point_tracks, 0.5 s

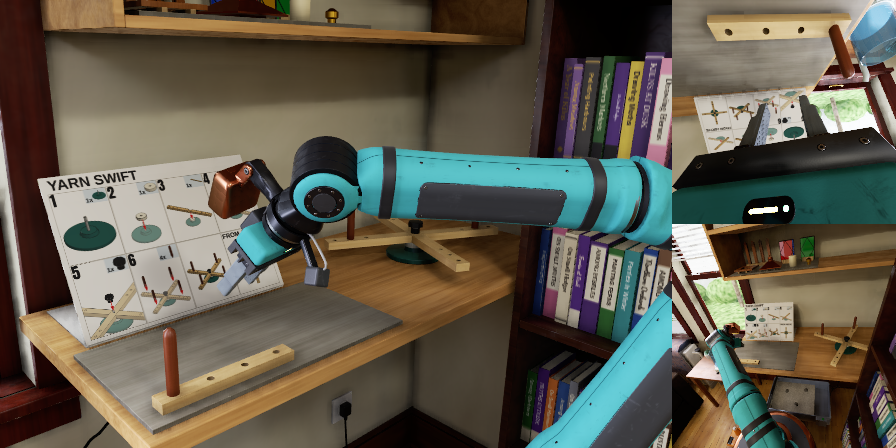R -139 80 853, -57 60 56, -54 24 -81, 42. Camera 481, 2 -96 -28
0: (281.3, 228.9, 0.786)
1: (251.9, 272.1, 0.878)
2: (223.1, 285.9, 0.828)

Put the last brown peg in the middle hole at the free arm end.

0: (235.2, 284.3, 0.722)
1: (204.5, 326.6, 0.810)
2: (172.4, 345.6, 0.758)
